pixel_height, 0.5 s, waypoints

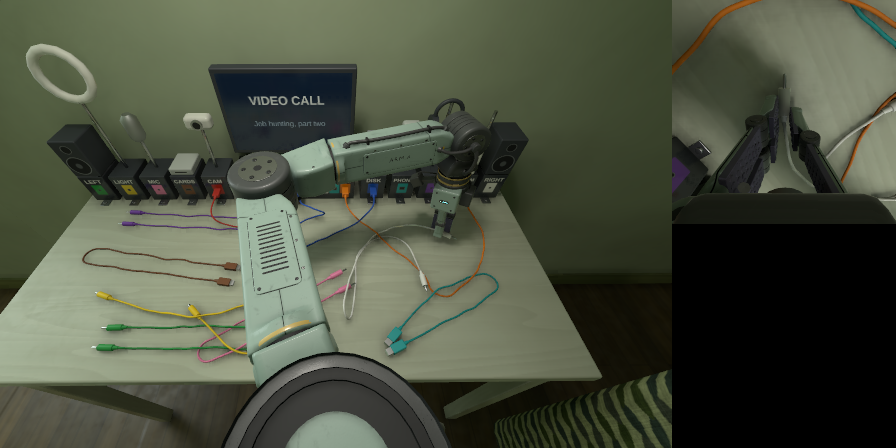R 252 535 441, 10 99 -5, -51 0 -86, 11. Base. Head 0 50. Camera 573, 0 76 65, 100 0 0

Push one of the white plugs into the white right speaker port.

R461208083500417498497 B500500500
